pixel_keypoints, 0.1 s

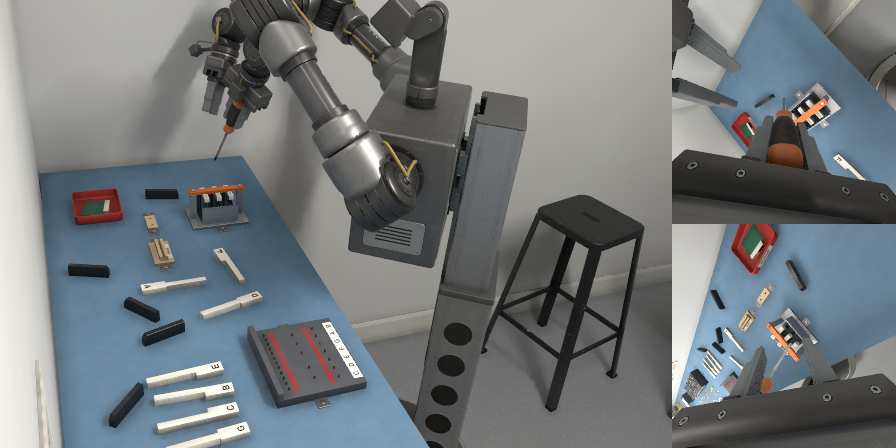R -311 -286 1723, -26 96 6, 12 -3 99, 48. L -242 -250 1647, -42 63 65, 68 70 -23, 29. Base. Camera 892, 9 -86 -50

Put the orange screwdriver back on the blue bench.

R388233481374303482392310478 L418293500397347503394337500 B500500500
